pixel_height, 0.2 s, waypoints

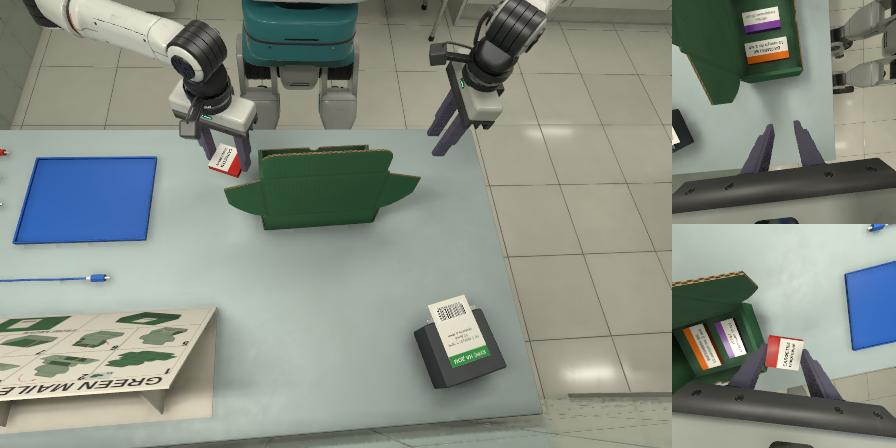R -153 663 431, 0 100 0, -95 0 31, 61. L 253 613 461, -9 100 -1, -11 0 99, 36. Base. Camera 781, 8 91 41, 100 -9 0

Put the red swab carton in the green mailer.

R254159118500482500498 L437140169500500500500 B500500500
